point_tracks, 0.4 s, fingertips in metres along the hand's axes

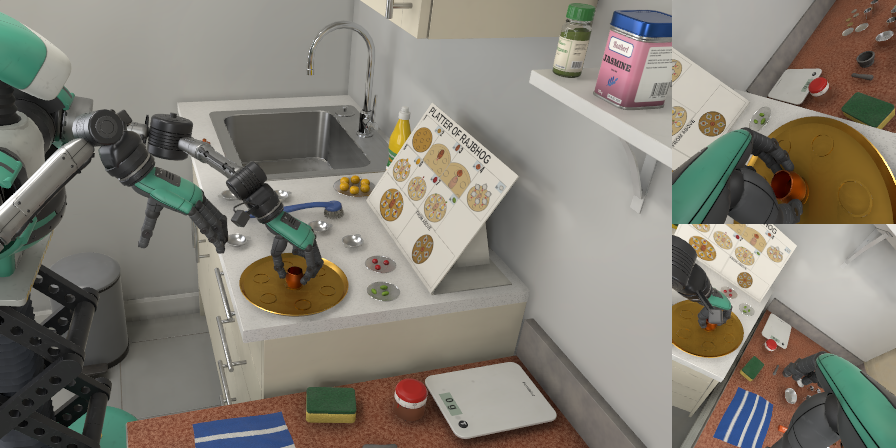R -244 25 1064, -6 87 50, 99 -3 17, 96, tips 15 -12 123, 21 106 124, 4 106 125, -13 107 122, -28 104 102. L -85 104 1384, -5 86 51, -98 -14 14, 32, tips 15 -22 124, 24 -68 125, 6 -70 125, -10 -41 59, -22 -41 54. Base. Camera 813, 6 -87 -50
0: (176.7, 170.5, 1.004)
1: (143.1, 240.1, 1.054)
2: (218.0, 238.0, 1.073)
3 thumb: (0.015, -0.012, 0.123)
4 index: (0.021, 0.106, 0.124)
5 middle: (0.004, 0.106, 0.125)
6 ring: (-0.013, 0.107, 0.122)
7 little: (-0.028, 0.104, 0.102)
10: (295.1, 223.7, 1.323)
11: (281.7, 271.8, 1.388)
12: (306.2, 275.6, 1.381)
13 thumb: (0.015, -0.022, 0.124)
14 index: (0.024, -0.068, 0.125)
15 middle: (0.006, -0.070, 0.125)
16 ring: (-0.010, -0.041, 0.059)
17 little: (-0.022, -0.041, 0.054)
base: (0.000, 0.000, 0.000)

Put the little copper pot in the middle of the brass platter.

0: (176.7, 170.4, 1.004)
1: (143.0, 240.0, 1.054)
2: (218.0, 237.9, 1.074)
10: (294.6, 223.3, 1.323)
11: (280.7, 271.4, 1.388)
12: (306.4, 275.3, 1.380)
13 thumb: (0.015, -0.020, 0.124)
14 index: (0.024, -0.070, 0.125)
15 middle: (0.006, -0.071, 0.125)
16 ring: (-0.011, -0.042, 0.059)
17 little: (-0.021, -0.040, 0.055)
